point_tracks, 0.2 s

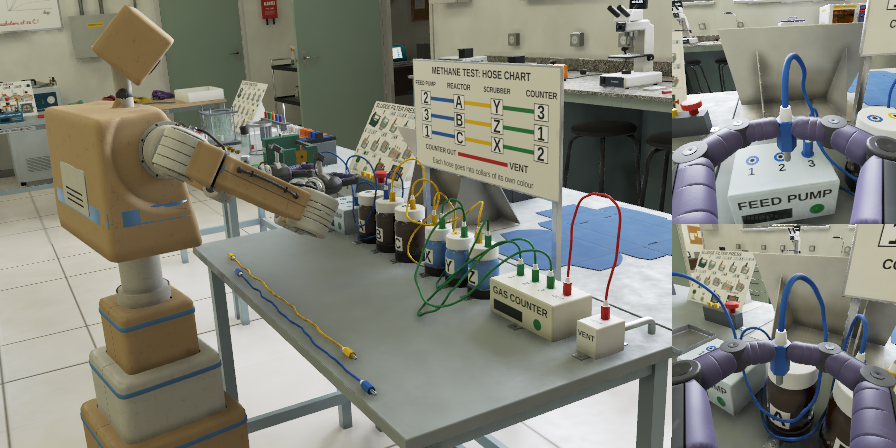R 33 -130 1971, 56 -27 78, 83 10 -55, 7, tips 0 -14 131, 0 10 131. L -48 -163 2138, 95 -16 28, 32 24 -92, 7, tips 0 13 130, 0 -10 131. Base. Camera 629, -7 -96 -28
0: (321.6, 184.6, 1.877)
1: (343.0, 174.0, 1.978)
2: (351.6, 174.7, 1.963)
3: (0.000, -0.014, 0.131)
4: (0.000, 0.010, 0.131)
10: (278.4, 172.6, 2.104)
11: (319.8, 167.8, 2.125)
12: (317.1, 166.1, 2.150)
13: (0.000, 0.013, 0.130)
14: (0.000, -0.010, 0.131)
base: (0.000, 0.000, 0.000)

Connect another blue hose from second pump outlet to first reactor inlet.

0: (326.9, 184.3, 1.892)
1: (349.0, 173.9, 1.992)
2: (355.3, 174.3, 1.980)
3: (0.000, 0.004, 0.117)
4: (0.000, -0.016, 0.110)
10: (285.1, 182.0, 2.124)
11: (325.7, 176.9, 2.149)
12: (323.6, 175.7, 2.167)
13: (0.000, -0.004, 0.118)
14: (0.000, 0.017, 0.110)
